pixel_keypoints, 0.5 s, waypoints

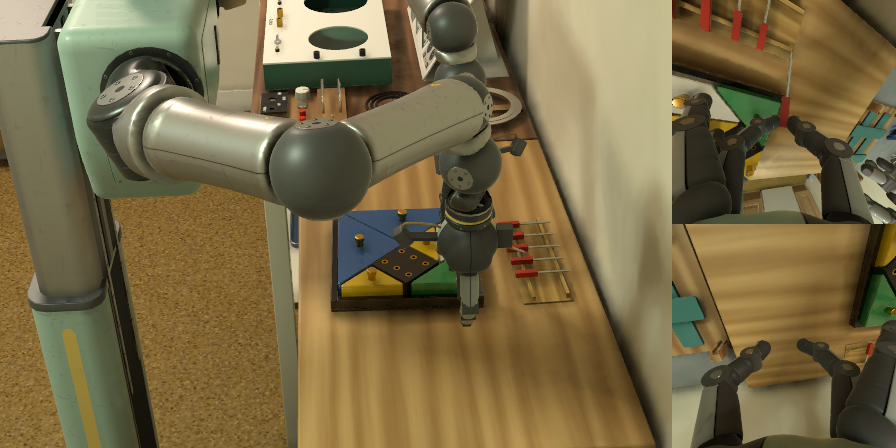R 175 107 1431, 5 78 63, 0 -63 78, 30, tips 0 -25 145, 23 102 130, 0 23 146, -23 103 129. L 218 10 1624, 15 95 27, 26 22 -94, 5, tips 0 12 145, 23 -85 142, 0 -11 146, -23 -81 144. Camera 1036, -4 -83 -55

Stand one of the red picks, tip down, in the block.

R630514500629637498625596501t500500500i500499500m500501500r500500500 L613371522609484495598485490t500490496i500505502m500516493r500502501
